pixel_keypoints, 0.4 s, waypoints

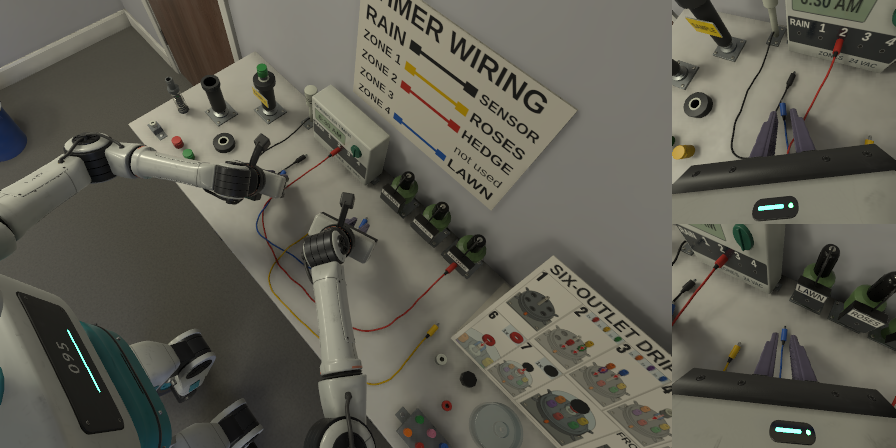R 54 4 907, 28 -16 95, 87 45 -19, 21. L -149 -119 973, 18 -15 97, 94 33 -12, 24. Base. Camera 875, 2 -42 -91

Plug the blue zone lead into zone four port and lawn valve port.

R513512539517493534532505534 L426432525451434522436426522 B500500500
